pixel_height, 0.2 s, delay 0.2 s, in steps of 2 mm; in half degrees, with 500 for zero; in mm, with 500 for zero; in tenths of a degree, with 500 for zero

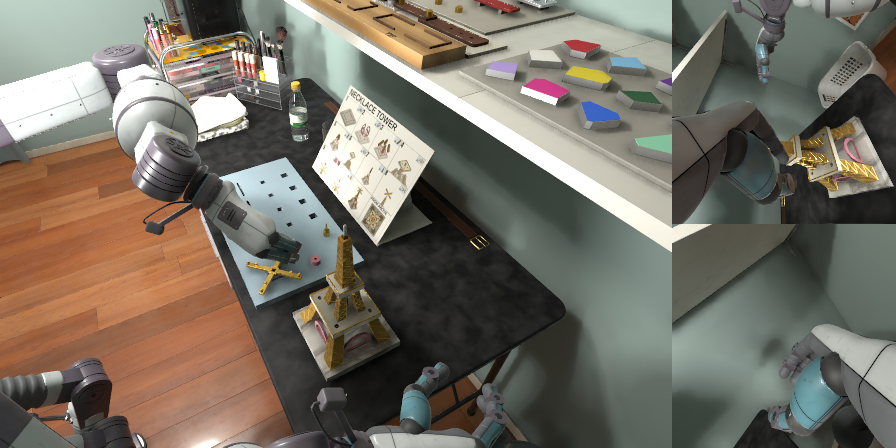R 165 545 235, 51 30 81, 85 0 -53, 45, tips 21 26 153, 30 91 154, 6 91 154. L -105 552 501, 47 81 36, -71 10 70, 8, tips 22 -37 153, 24 -76 155, 9 -54 93. Base. Camera 1540, -1 70 72, 100 2 0

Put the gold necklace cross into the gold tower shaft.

R462385498500500500499t500500500i500500500m500500500 L268250456474471523505t500503500i499495500m499500500 B500500500
